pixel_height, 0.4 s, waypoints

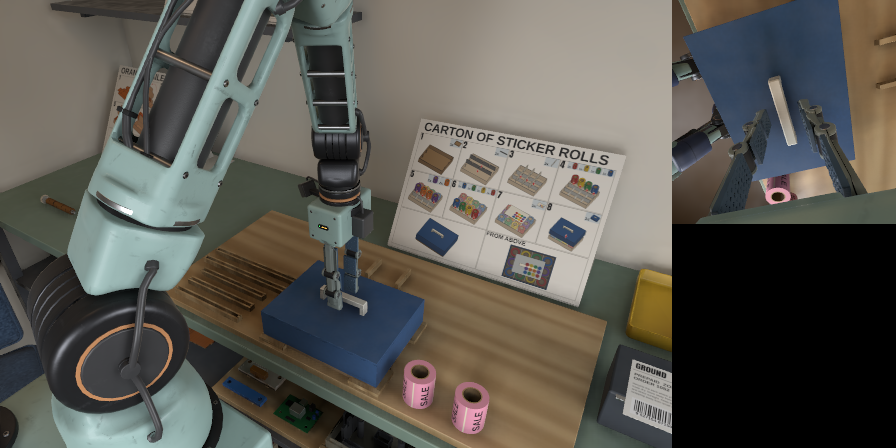R -2 547 664, 1 100 0, 54 -1 84, 40. Base. Camera 664, -1 53 85, 100 3 0

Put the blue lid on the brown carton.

R333260191500500500530 B500500500
